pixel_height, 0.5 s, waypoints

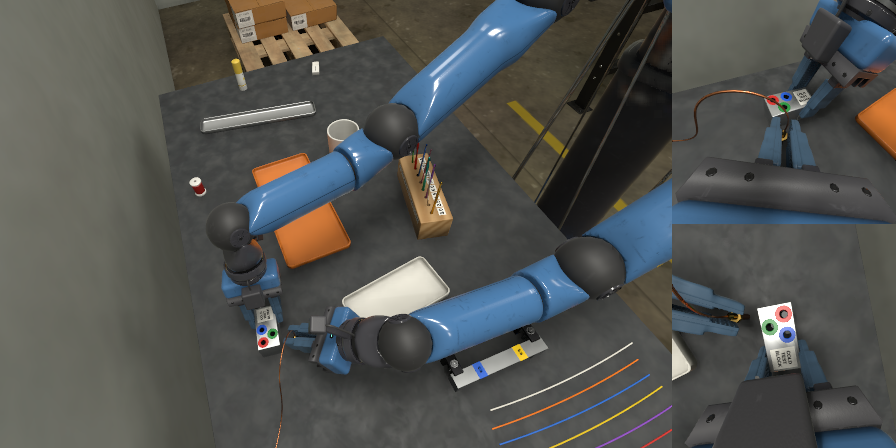R -174 678 274, 7 96 -27, -97 0 -23, 40. L -111 660 225, -80 56 24, 29 1 96, 13. Base. Camera 714, -5 81 58, 100 6 0

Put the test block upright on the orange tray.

R265315035500500500462 L295337052500500500519 B500500500
